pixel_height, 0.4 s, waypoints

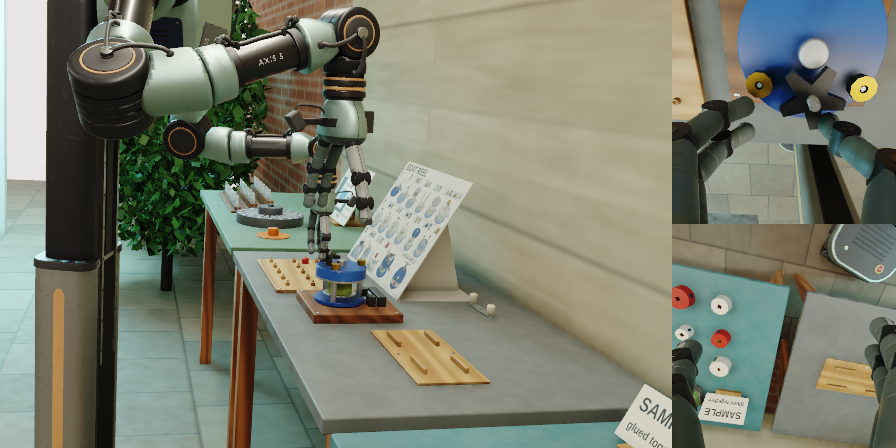R 16 170 1105, 3 100 0, -47 1 88, 126, tips 0 -75 146, 12 74 147, -12 74 147. L -11 382 1786, 0 100 1, 23 1 -97, 49, tips 0 35 146, 12 -31 146, -12 -31 146. Base. Camera 519, 1 18 98, 100 -7 0

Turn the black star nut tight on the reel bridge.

R338204349500500500500t500500500i500500500m500500500 L315247136500465500497t500496499i500499500m500500500 B500500500
